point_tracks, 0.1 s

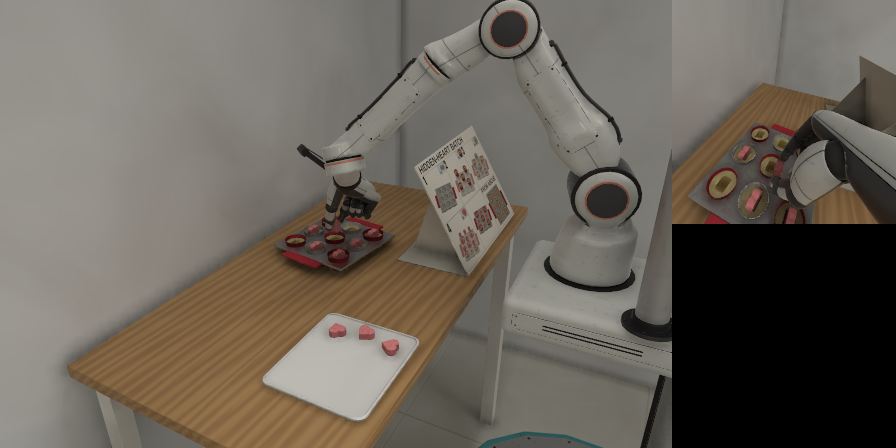R 0 -9 1422, -30 74 60, 58 -35 74, 15, tips 21 42 176, 22 93 178, 9 62 98, -14 58 87, -31 57 78. Base. Camera 1558, -4 -91 -42
0: (349.5, 183.6, 1.350)
1: (331.1, 221.9, 1.409)
2: (338.8, 217.2, 1.434)
3: (0.021, 0.042, 0.176)
4: (0.022, 0.093, 0.178)
5: (0.009, 0.062, 0.098)
6: (-0.014, 0.058, 0.087)
7: (-0.031, 0.057, 0.078)
base: (0.000, 0.000, 0.000)

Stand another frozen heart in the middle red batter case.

0: (351.1, 186.2, 1.373)
1: (332.3, 219.5, 1.445)
2: (337.1, 216.9, 1.459)
3: (0.021, 0.046, 0.175)
4: (0.022, 0.091, 0.178)
6: (-0.015, 0.058, 0.087)
7: (-0.030, 0.057, 0.078)
